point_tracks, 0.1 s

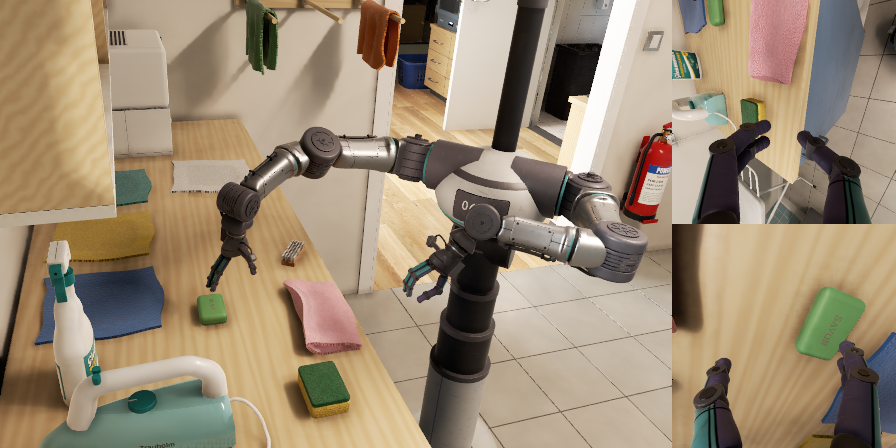R -205 107 1216, -15 86 49, -74 24 -63, 83, tips 0 -50 96, 8 49 97, -8 49 97. L 141 123 1086, -64 74 21, 72 48 50, 21, tips 0 17 96, 8 -16 97, -8 -16 97. Camera 740, 6 -88 -47
0: (235.8, 225.0, 1.157)
1: (253.2, 269.4, 1.249)
2: (209.2, 284.5, 1.183)
3: (0.000, -0.050, 0.096)
4: (0.008, 0.049, 0.097)
5: (-0.008, 0.049, 0.097)
10: (460.8, 242.6, 1.061)
11: (422.3, 297.3, 1.096)
12: (407.0, 287.4, 1.075)
13: (0.000, 0.017, 0.096)
14: (0.008, -0.016, 0.097)
15: (-0.008, -0.016, 0.097)

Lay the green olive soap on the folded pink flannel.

0: (236.5, 226.5, 1.152)
1: (246.7, 268.9, 1.249)
2: (210.1, 288.2, 1.170)
10: (460.8, 242.6, 1.061)
11: (422.3, 297.2, 1.096)
12: (407.1, 287.5, 1.075)
13: (0.000, 0.016, 0.096)
